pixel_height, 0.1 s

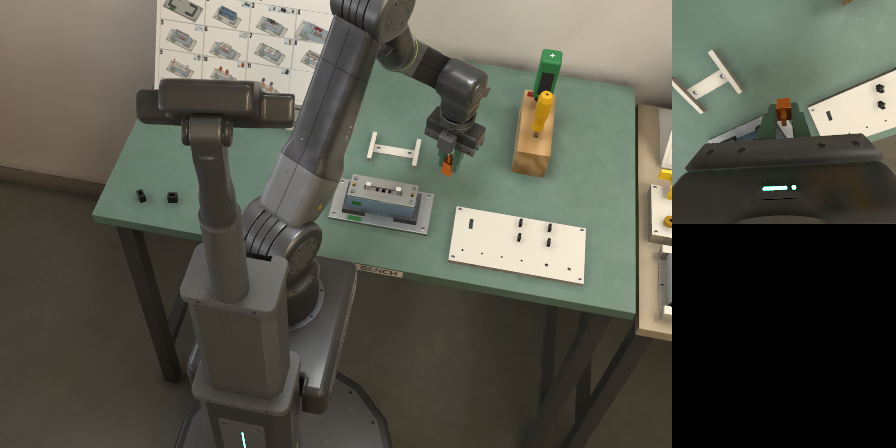R 260 1346 1161, 1 100 0, 84 -1 -55, 19. Base. Camera 1432, 1 80 60, 100 -2 0

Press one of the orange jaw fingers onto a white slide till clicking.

R419160094500484500481 B500500500
